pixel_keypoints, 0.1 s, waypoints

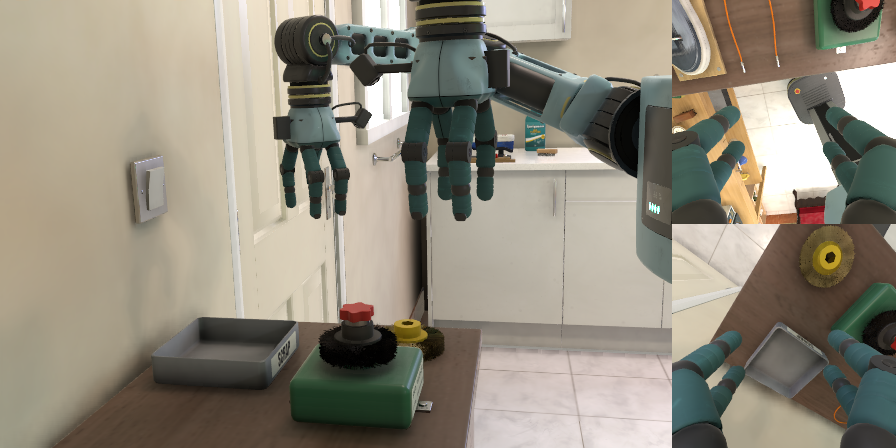R -30 -32 1047, 4 98 20, 41 17 -90, 75, tips 19 -45 131, 19 46 131, -19 46 131, -19 -46 131. L 105 -27 660, 5 98 19, 39 -20 90, 75, tips 19 44 131, 19 -46 131, -19 -46 131, -19 46 131. Base. Camera 394, -4 -98 -20

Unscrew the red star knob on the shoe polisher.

R479363533471482518493491545t500513500i500486500m500486500r500514500 L573301610603476571546490647t500493500i500514500m500514500r500486500 B500500500
